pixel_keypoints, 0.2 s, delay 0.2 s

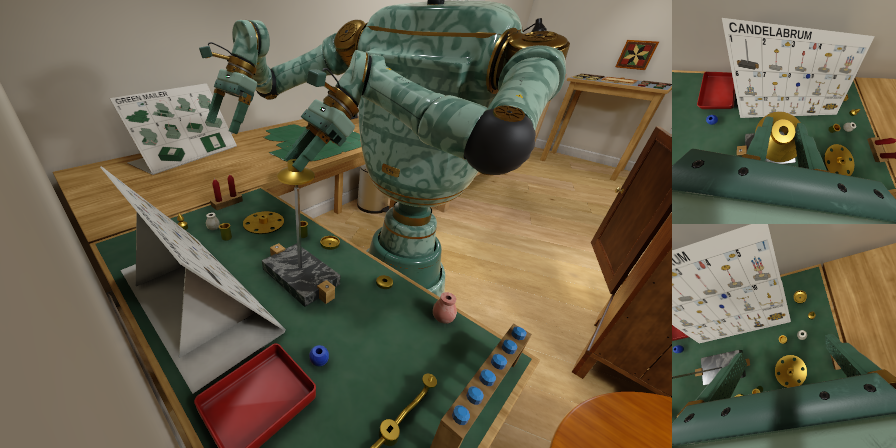R -283 -253 806, -38 91 16, -69 -40 61, 110. L -79 -125 636, -64 76 9, -48 -49 73, 31. Base. Camera 546, 3 -84 -54

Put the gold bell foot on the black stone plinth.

R402278500 L498341505455407499464418511 B500500500
